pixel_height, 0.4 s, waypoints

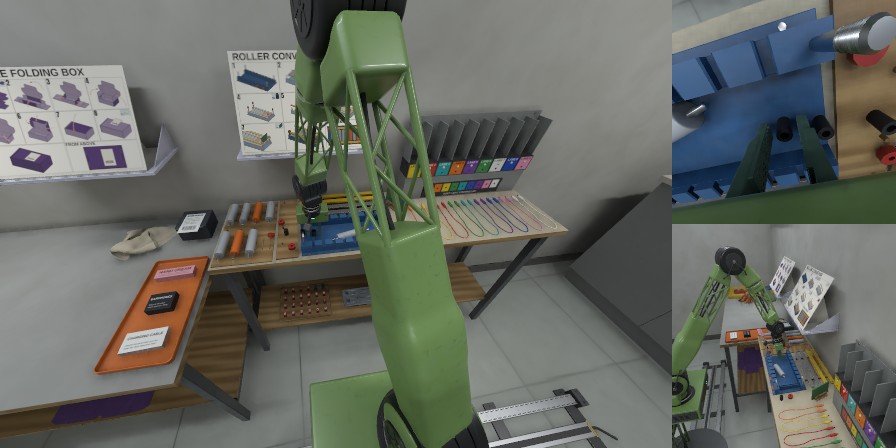R -87 619 640, -1 99 10, -99 0 -14, 32. Base. Camera 627, 0 66 75, 100 0 0

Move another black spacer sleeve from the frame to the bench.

R313233008500500501477 B500500500
